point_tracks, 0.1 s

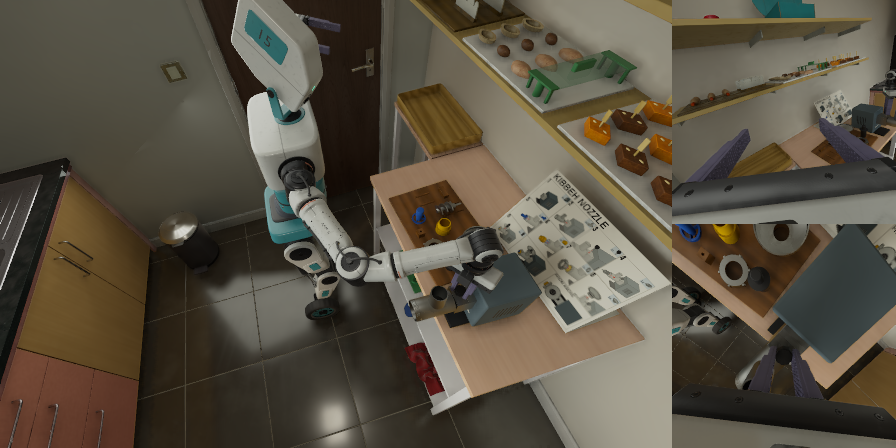R 359 191 921, 11 55 82, 74 51 -44, 28. L -14 -656 1129, 96 26 -9, -27 84 -47, 128. Base. Camera 1075, -10 -57 -82
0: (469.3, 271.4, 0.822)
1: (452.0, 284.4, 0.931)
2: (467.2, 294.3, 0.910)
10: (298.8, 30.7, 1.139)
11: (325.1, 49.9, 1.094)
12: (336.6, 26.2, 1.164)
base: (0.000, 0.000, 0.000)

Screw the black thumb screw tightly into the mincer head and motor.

0: (468.6, 272.7, 0.828)
1: (455.9, 288.2, 0.932)
2: (462.1, 292.5, 0.923)
